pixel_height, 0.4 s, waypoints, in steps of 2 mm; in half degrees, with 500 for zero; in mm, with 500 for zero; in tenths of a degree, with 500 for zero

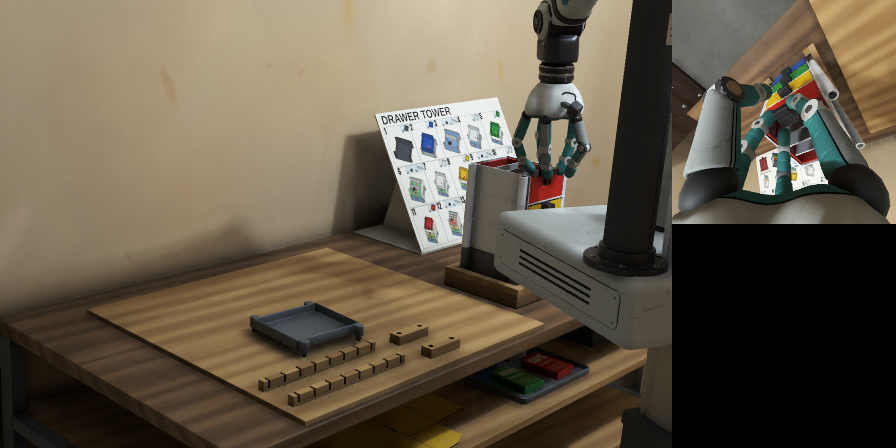R 399 400 1804, 5 100 1, -69 3 72, 54, tips 0 -36 147, 17 -5 152, 21 28 147, -20 28 147, -19 -4 152. Base. Camera 1447, 1 28 96, 100 -5 0

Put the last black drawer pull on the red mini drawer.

R549170519500500501499t500500500i491501496m500500500r500500500l510501496 B500500500
